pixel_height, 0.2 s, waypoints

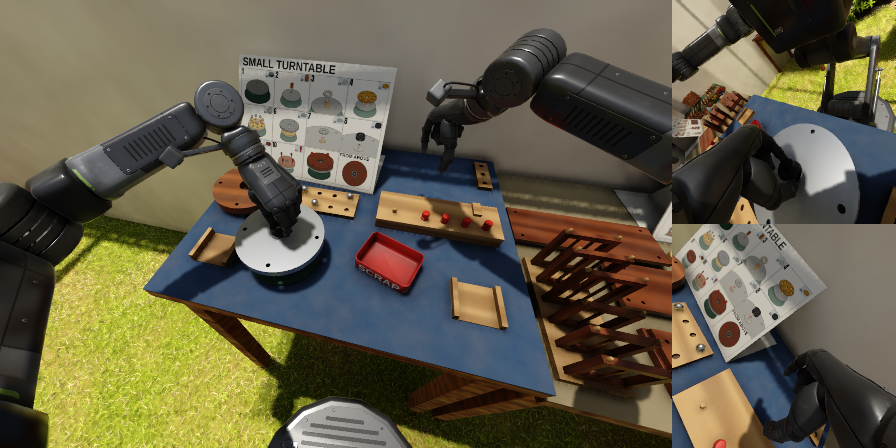R 208 314 466, 0 100 0, -20 0 98, 48, tips 15 4 125, 15 89 125, 7 44 74, -10 40 66, -22 39 59. L -119 372 315, 0 100 0, -75 0 66, 14, tips 15 -26 124, 15 -67 125, 7 -43 72, -10 -40 63, -21 -39 57. Base. Head 6 40. Camera 465, -1 76 65, 100 2 0

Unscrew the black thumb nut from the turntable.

R433154151t500501500i500500500m500500500r500500500l500500500 L278226093500487500486t501482495i503521494m500500497r500500497l501500498 B500500500
